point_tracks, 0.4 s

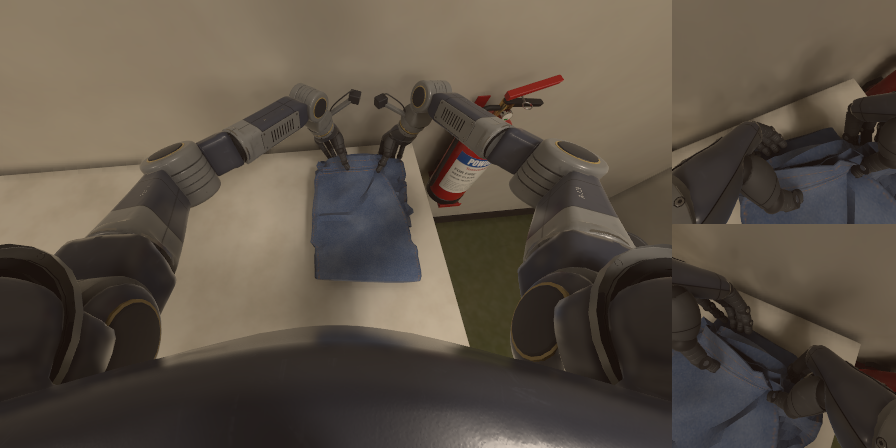R 135 -171 761, -26 85 46, -8 -50 86, 3, tips 24 34 125, 21 56 127, 6 49 125, -13 47 122, -28 49 110. L 27 -192 766, 41 72 57, 8 59 -80, 65, tips 15 -7 124, 21 -87 125, 4 -87 125, -12 -89 121, -28 -89 109. Base. Head 0 66. Camera 1538, 0 -40 -91
0: (394.9, 125.1, 0.705)
1: (381.0, 167.3, 0.751)
2: (379.2, 165.0, 0.771)
3: (0.024, 0.034, 0.125)
4: (0.021, 0.056, 0.127)
5: (0.006, 0.049, 0.125)
6: (-0.013, 0.047, 0.122)
7: (-0.028, 0.049, 0.110)
10: (327.3, 122.0, 0.698)
11: (345.7, 165.1, 0.732)
12: (342.5, 154.2, 0.800)
13: (0.015, -0.007, 0.124)
14: (0.021, -0.087, 0.125)
15: (0.004, -0.087, 0.125)
16: (-0.012, -0.089, 0.121)
17: (-0.028, -0.089, 0.109)
base: (0.000, 0.000, 0.000)
head: (0.000, 1.152)

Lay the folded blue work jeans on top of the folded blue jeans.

0: (395.1, 125.1, 0.705)
1: (381.0, 167.1, 0.752)
2: (379.4, 165.1, 0.770)
3: (0.021, 0.076, 0.103)
4: (0.019, 0.028, 0.114)
5: (0.005, 0.038, 0.119)
6: (-0.012, 0.047, 0.122)
7: (-0.028, 0.050, 0.110)
10: (327.1, 118.1, 0.700)
11: (344.7, 161.4, 0.741)
12: (341.6, 149.5, 0.806)
16: (-0.012, -0.088, 0.121)
17: (-0.028, -0.089, 0.110)
